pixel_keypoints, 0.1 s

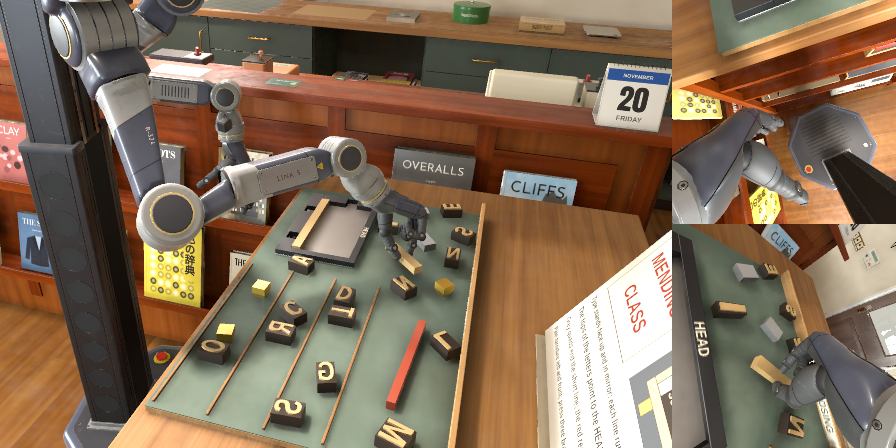R 128 52 1102, 12 95 30, 89 -23 38, 5, tips 15 32 124, 16 59 125, 6 44 70, -10 40 62, -21 40 56. L -267 -65 1383, -56 79 25, -82 -50 -27, 96, tips 15 12 123, 21 -106 124, 4 -106 125, -13 -107 122, -28 -104 102. Base. Camera 645, 3 -86 -51

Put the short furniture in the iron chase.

R561428491562523492571519490t501511497i502490496m500500497r500500497l501500499 L413396500 B500500500
